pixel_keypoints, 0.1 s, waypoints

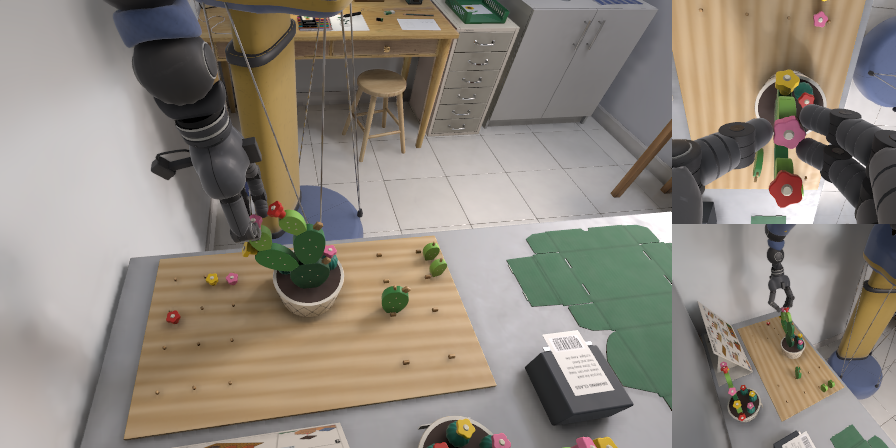R -133 -6 591, 12 59 80, -16 -78 60, 20, tips 0 -21 176, 15 22 178, -15 21 178. Base. Camera 740, 4 -66 -75

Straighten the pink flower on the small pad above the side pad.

R380398477409500477409467483t500499500i500500500m500500500 B500500500
